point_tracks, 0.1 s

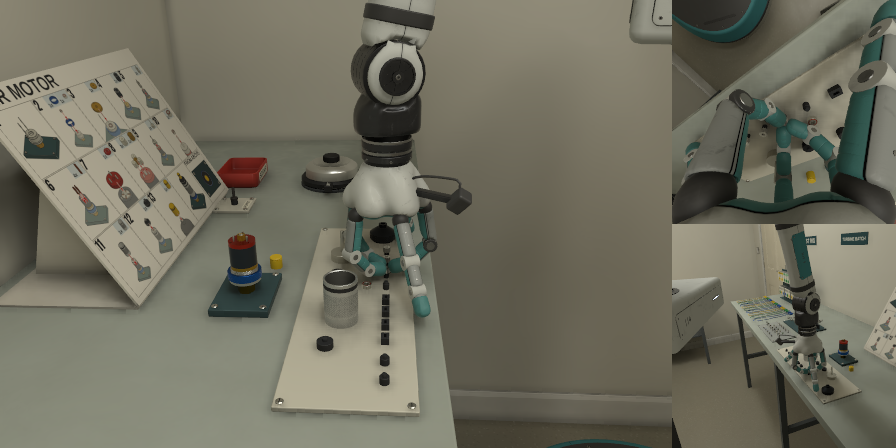R 65 61 740, 3 92 39, -100 1 5, 4, tips 0 -10 132, 110 -36 132, 6 8 133, -6 8 132, -112 -36 130. Camera 1212, -3 -92 -39
0: (385.7, 182.2, 0.694)
1: (394.7, 270.4, 0.740)
2: (375.8, 270.5, 0.741)
3: (0.000, -0.010, 0.132)
4: (0.110, -0.036, 0.132)
5: (0.006, 0.008, 0.133)
6: (-0.006, 0.008, 0.132)
7: (-0.112, -0.036, 0.130)

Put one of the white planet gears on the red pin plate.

0: (385.4, 181.5, 0.693)
1: (392.8, 269.8, 0.740)
2: (377.2, 269.9, 0.741)
3: (0.000, -0.007, 0.130)
4: (0.105, -0.034, 0.136)
5: (0.004, 0.006, 0.130)
6: (-0.005, 0.006, 0.131)
7: (-0.106, -0.034, 0.135)
